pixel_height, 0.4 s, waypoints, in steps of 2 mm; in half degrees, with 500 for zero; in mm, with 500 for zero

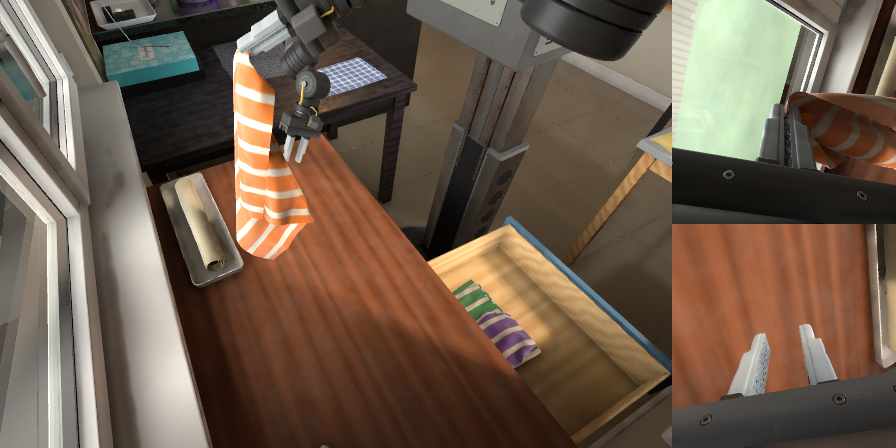R -133 695 855, -32 87 -37, -78 -47 -42, 31. L -128 241 546, -88 47 -10, 43 86 28, 2. Camera 1606, -1 76 65, 100 1 0

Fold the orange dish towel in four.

R292156455500500500500 L252038679519493504498
